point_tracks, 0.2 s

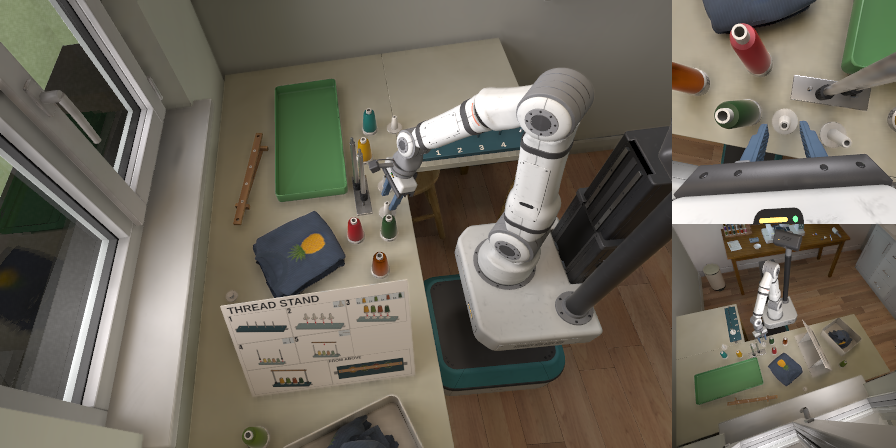R 153 -71 1236, -18 59 79, -33 -79 51, 44. Base. Camera 1907, -11 -51 -85
0: (401.0, 169.6, 1.141)
1: (392.8, 206.8, 1.219)
2: (384.1, 189.8, 1.252)
base: (0.000, 0.000, 0.000)

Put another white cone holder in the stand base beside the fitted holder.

0: (399.2, 176.1, 1.163)
1: (391.4, 212.3, 1.241)
2: (382.8, 195.5, 1.274)
